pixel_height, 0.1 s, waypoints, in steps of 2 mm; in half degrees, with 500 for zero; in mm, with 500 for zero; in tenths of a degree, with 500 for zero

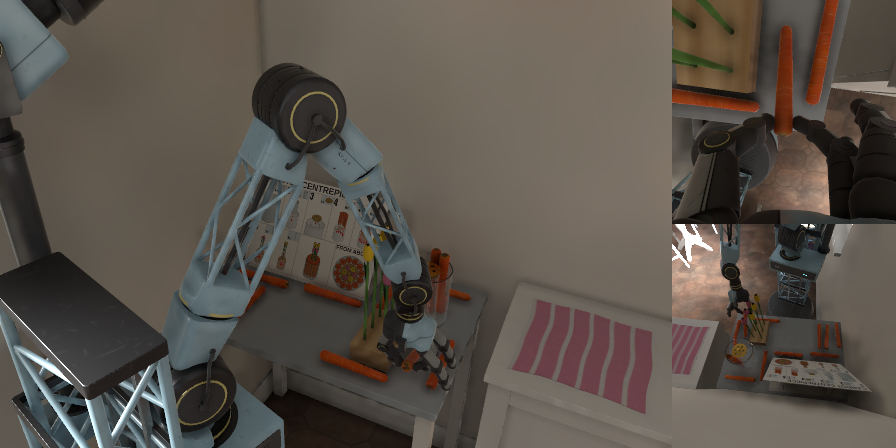R 185 974 1012, 8 98 19, 93 -1 -36, 21, tips 0 -24 176, 30 95 176, 0 20 178, -30 95 176. Base. Camera 1806, 1 51 86, 100 -2 0

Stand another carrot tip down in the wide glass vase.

R408358422506500498486t500507498i500499500m500490497r500499500 B500500500
